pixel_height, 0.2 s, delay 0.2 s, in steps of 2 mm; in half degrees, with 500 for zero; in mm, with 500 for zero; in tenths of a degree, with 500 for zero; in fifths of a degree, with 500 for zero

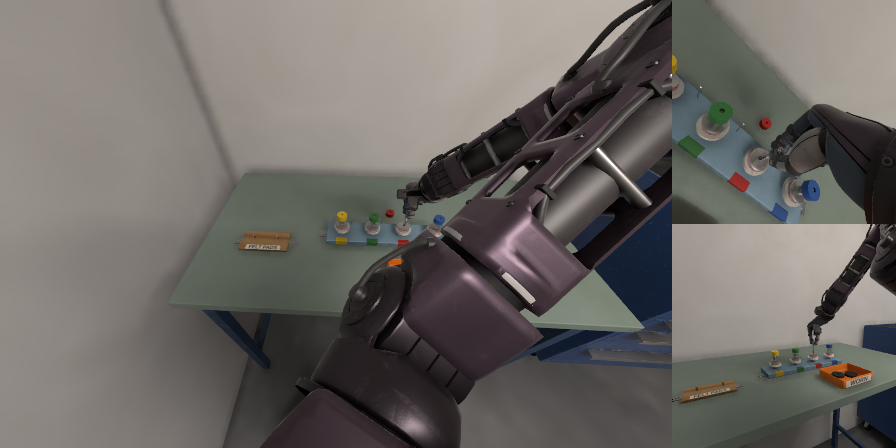R 195 413 444, 0 100 0, 0 0 100, 7, tips 12 25 105, 20 43 106, 6 46 106, -8 34 52, -18 33 47. Base. Head -61 46. Camera 1370, 0 72 69, 100 0 0

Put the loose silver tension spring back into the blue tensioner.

R406213472500500500493t501508498i500499499m500497498r500500500l500500500 B500500500
